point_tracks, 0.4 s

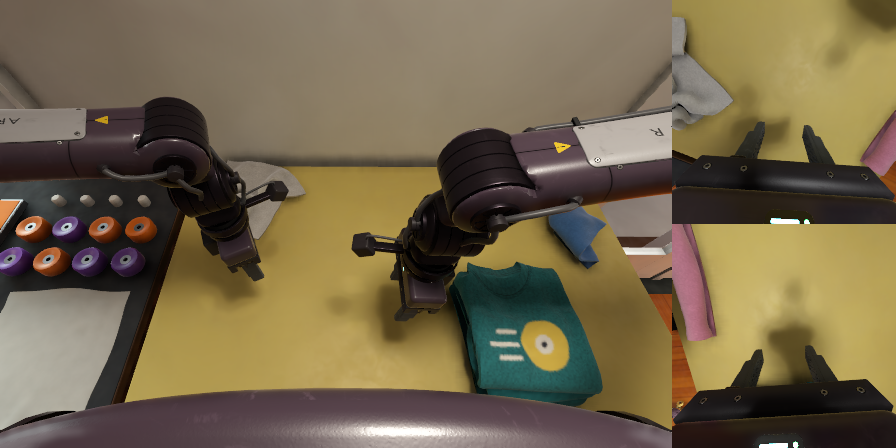R 105 117 529, -10 55 83, 0 -83 56, 60. L -152 65 583, 8 54 84, 39 76 -53, 54. Base. Head 0 56. Camera 1416, 0 -56 -83
0: (422.8, 260.7, 0.430)
1: (401.7, 317.8, 0.507)
2: (396.4, 271.7, 0.551)
10: (227.6, 223.2, 0.483)
11: (256.6, 276.1, 0.564)
12: (246.4, 242.8, 0.603)
base: (0.000, 0.000, 0.000)
head: (0.000, 0.979)

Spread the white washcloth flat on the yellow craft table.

0: (422.8, 260.5, 0.430)
1: (401.7, 317.6, 0.507)
2: (396.4, 271.6, 0.552)
10: (226.3, 204.1, 0.516)
11: (256.8, 252.9, 0.602)
12: (239.2, 228.2, 0.633)
